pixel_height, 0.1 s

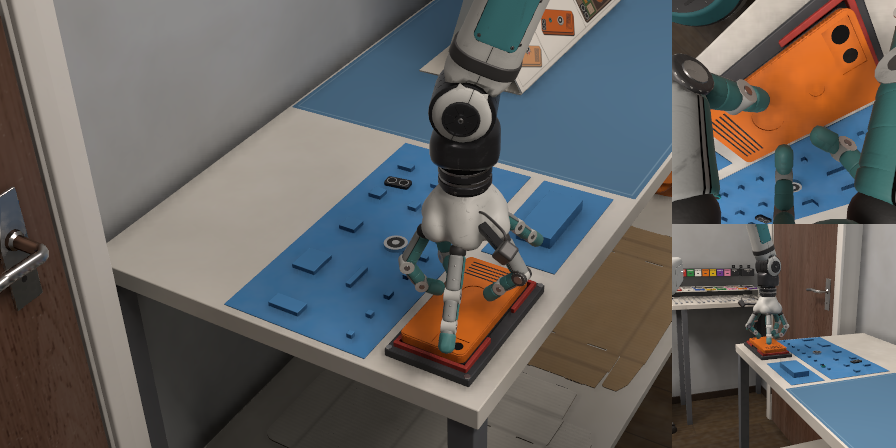R 102 825 1050, 0 100 0, -83 0 55, 48, tips 0 -32 134, 111 -36 131, 19 26 134, -19 26 135, -113 -37 129. Base. Camera 874, -4 57 82, 100 6 0

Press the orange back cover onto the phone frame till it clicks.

R465289047500500500492t500502501i500500499m498497499r502497499l501501502 B500500500
